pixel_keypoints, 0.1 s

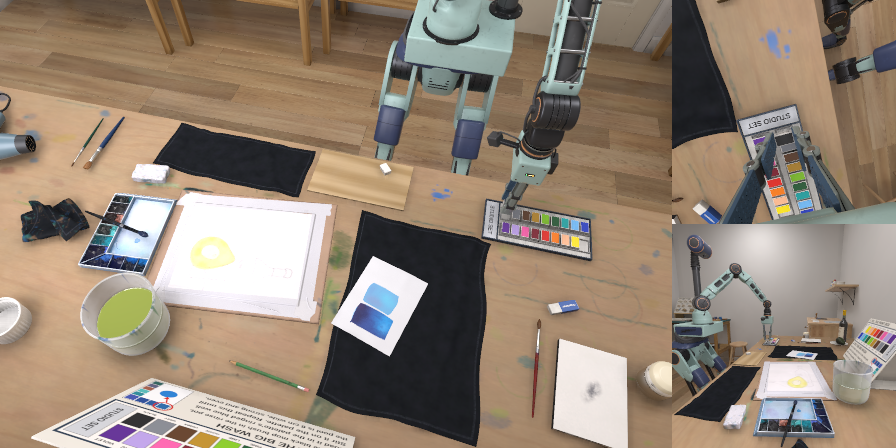R 404 -55 1071, 2 54 84, 26 -82 52, 29. Base. Camera 936, -2 -55 -84

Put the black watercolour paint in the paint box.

R687421509671479510672459506
